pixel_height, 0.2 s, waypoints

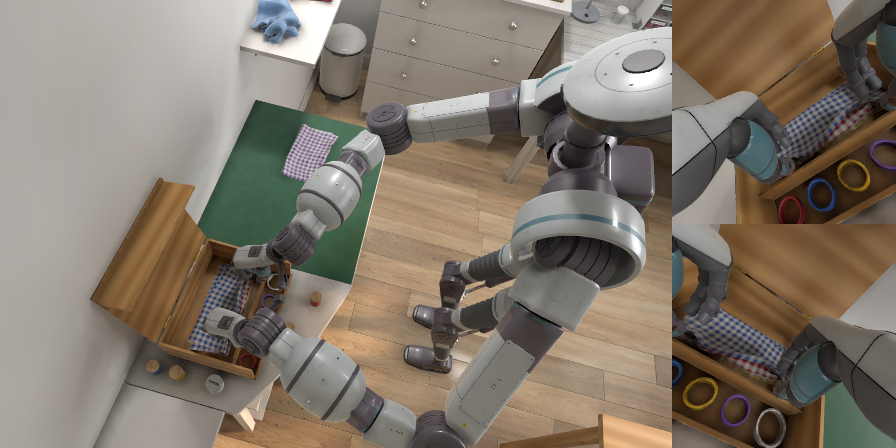R -130 1250 516, 0 100 -2, -97 1 25, 18, tips 21 39 153, 30 77 154, 6 78 155. L -179 1249 350, -1 100 0, 94 1 -33, 18, tips 21 -39 153, 29 -78 155, 6 -77 154. Base. Camera 1328, 8 87 49, 100 -9 0

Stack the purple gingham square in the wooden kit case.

R252273093500499500501t500500500i500500500m500500500 L229330096501499501501t500499500i500499500m500500500 B500500500
